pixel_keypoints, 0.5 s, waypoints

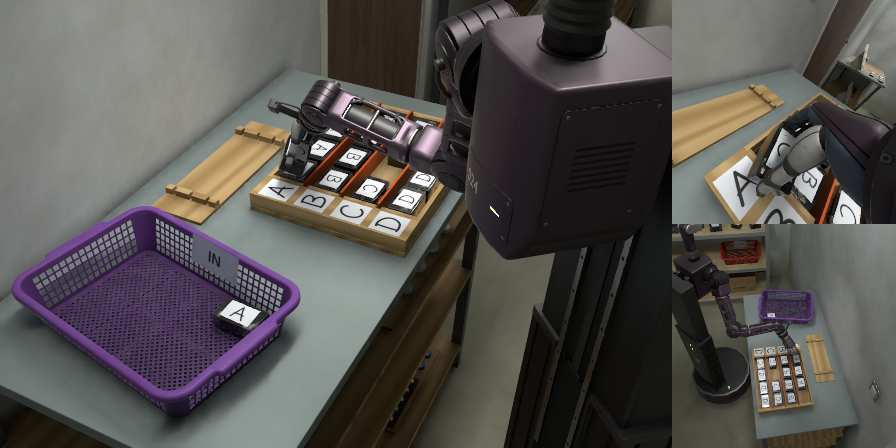R -83 -147 1511, -36 70 62, 12 -62 77, 79, tips 12 -9 104, 18 83 106, 3 83 105, -11 83 102, -23 80 90. Base. Camera 924, 1 -79 -61

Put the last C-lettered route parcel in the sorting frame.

R558311520523391530537359519t500513503i500496501m500495500r500496501l500500501
